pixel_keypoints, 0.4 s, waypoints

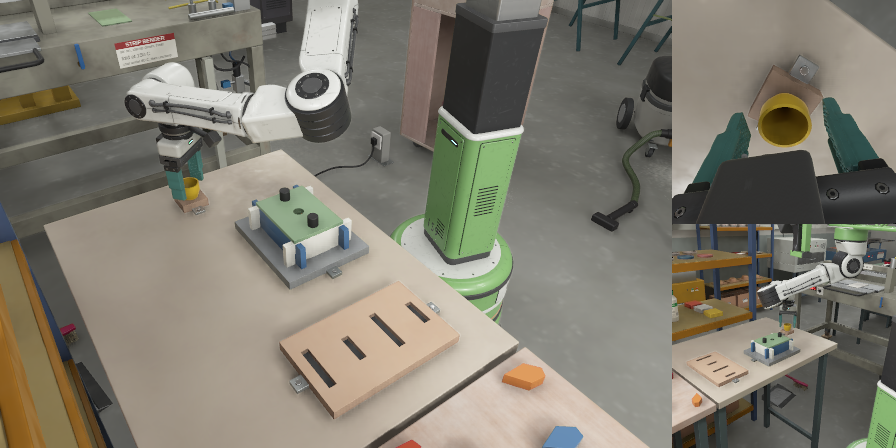R -323 -87 1146, -1 80 61, 26 -58 77, 70. Base. Camera 681, 1 -79 -61

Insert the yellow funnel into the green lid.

R343367502346450514359430490
